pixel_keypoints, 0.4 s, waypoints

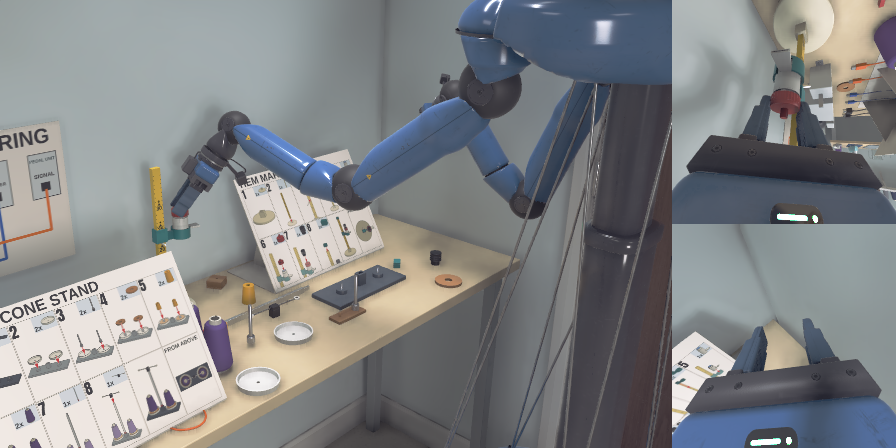R 260 -269 2068, -17 24 96, 98 -6 19, 52. L -360 -39 1695, -59 80 12, 26 33 -90, 38. Base. Camera 822, 1 -93 -36

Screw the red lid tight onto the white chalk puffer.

R604330500 L367419472336478504349469497 B500500500
